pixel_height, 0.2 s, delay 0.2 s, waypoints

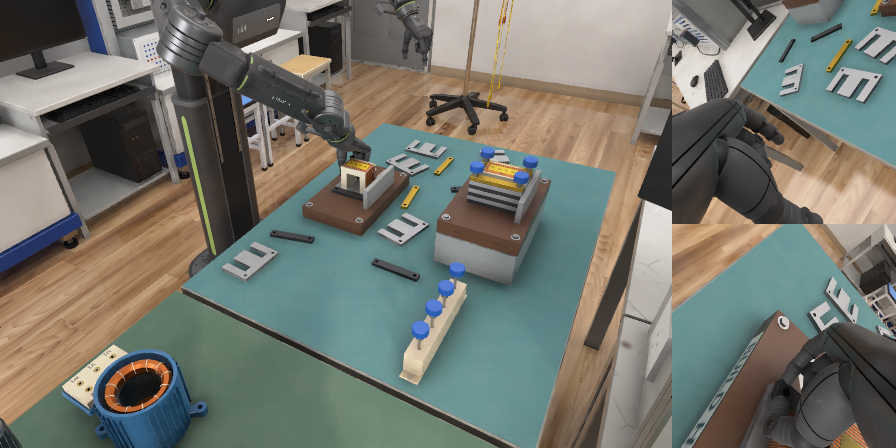R 16 577 1000, 0 99 -13, 58 10 81, 5, tips 13 27 91, 15 51 92, 5 38 53, -9 36 47, -18 35 42. L 215 435 1413, 0 100 0, -60 0 80, 47, tips 12 2 104, 13 -79 106, 5 -36 62, -8 -33 55, -18 -32 50. Base. Camera 617, -2 58 81, 100 3 0

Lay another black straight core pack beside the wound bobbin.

R350175038500500500495t504518489i504482488m500500500r501499501l501499501 L414058182500499500499t500500500m500500500r500500500l500500499 B500501500
